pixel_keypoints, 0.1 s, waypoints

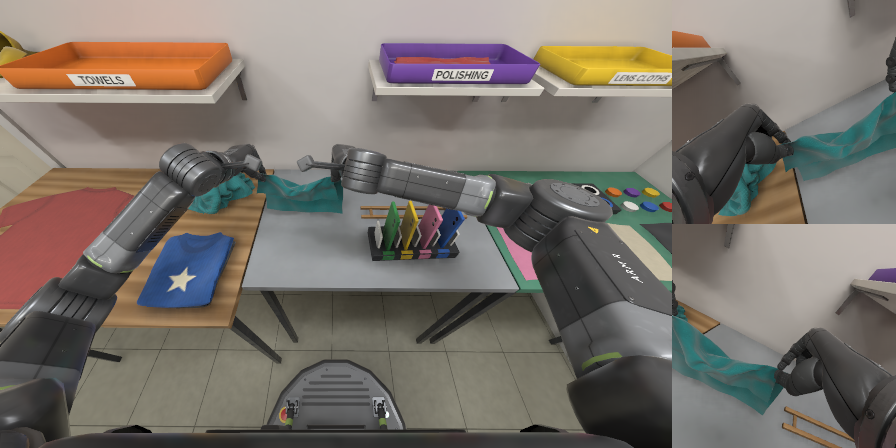R -6 -132 609, -21 32 93, 0 -95 32, 0, tips 16 39 123, 16 54 124, 7 45 63, -10 43 56, -22 42 51. L -200 -132 608, 20 32 92, 0 94 -33, 0, tips 15 -40 126, 16 -54 126, 6 -45 63, -10 -43 56, -22 -42 51. Base. Head 0 47. Camera 566, 0 -63 -77

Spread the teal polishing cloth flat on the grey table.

R509385508498430507498422507t500508497i501493497m500499501r500500500l500500500 L400384508426430507427422507t501483494i503518493m500500500r499501500l501501500 B502499500 E499500
